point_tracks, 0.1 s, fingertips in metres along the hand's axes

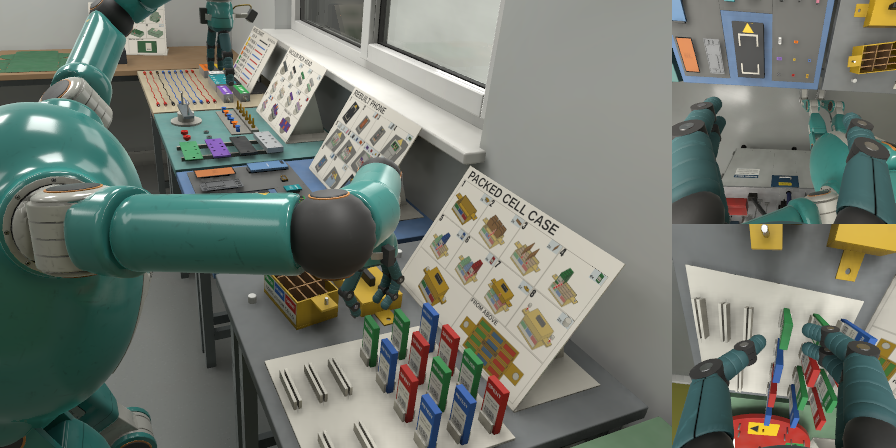R 58 139 978, -4 88 47, 81 -25 53, 39, tips 0 -29 146, 12 27 146, -12 27 146. L -253 -341 1250, -4 89 46, 38 44 -81, 126, tips 0 75 145, 12 -74 147, -12 -74 147. Base. Camera 696, 5 -88 -46
0: (372.8, 243.1, 0.921)
1: (354.7, 308.1, 0.962)
2: (381.0, 297.2, 0.993)
3 thumb: (0.000, -0.029, 0.146)
4 index: (0.012, 0.027, 0.146)
5 middle: (-0.012, 0.027, 0.146)
10: (218.7, 13.0, 1.195)
11: (228.9, 77.5, 1.191)
12: (214.7, 63.1, 1.310)
13 thumb: (0.000, 0.075, 0.145)
14 index: (0.012, -0.074, 0.147)
15 middle: (-0.012, -0.074, 0.147)
base: (0.000, 0.000, 0.000)

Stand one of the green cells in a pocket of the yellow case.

0: (375.6, 245.9, 0.919)
1: (355.2, 309.7, 0.962)
2: (384.6, 301.5, 0.987)
3 thumb: (0.000, -0.029, 0.145)
4 index: (0.012, 0.028, 0.146)
5 middle: (-0.012, 0.028, 0.146)
10: (218.6, 13.0, 1.195)
11: (228.8, 77.6, 1.191)
12: (214.7, 63.2, 1.310)
